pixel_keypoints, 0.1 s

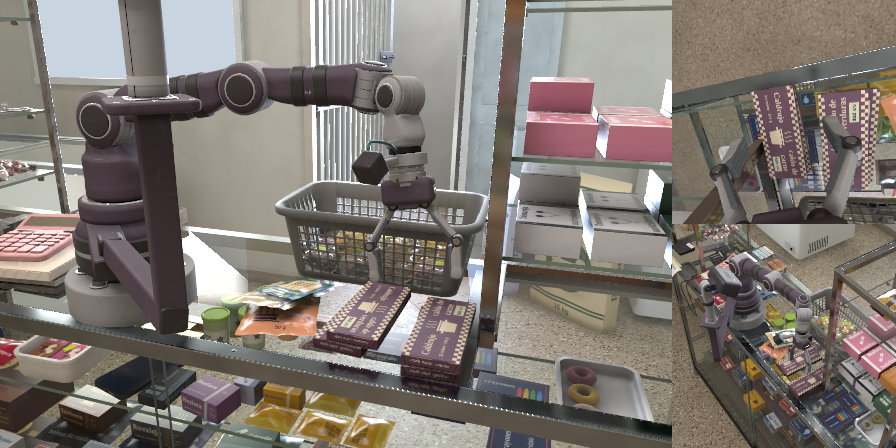R 86 53 608, 10 99 9, -95 7 29, 74. Camera 343, 0 -95 -31

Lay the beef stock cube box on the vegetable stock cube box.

R579463521642615510558631510
